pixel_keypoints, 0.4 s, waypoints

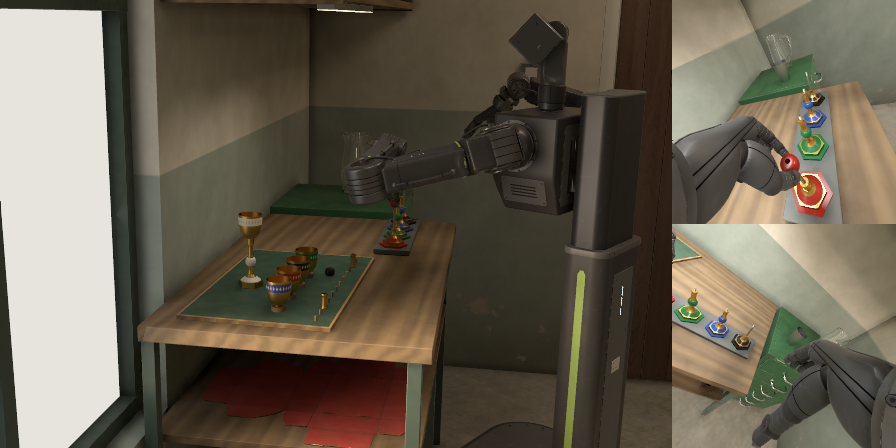R 445 -249 2642, -1 97 23, -90 -11 42, 81, tips 13 -10 103, 18 89 104, 3 90 105, -11 90 102, -24 88 86. L 160 -61 2395, 25 91 34, 39 22 -89, 10, tips 13 -23 104, 13 -55 105, 6 -38 53, -8 -35 47, -18 -35 43. Base. Camera 1394, 1 -97 -23

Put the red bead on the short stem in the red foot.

R646318500t500500500 L547421503558482505554480501t501486496i502513496m500500500r500501501l500500500 B500500500
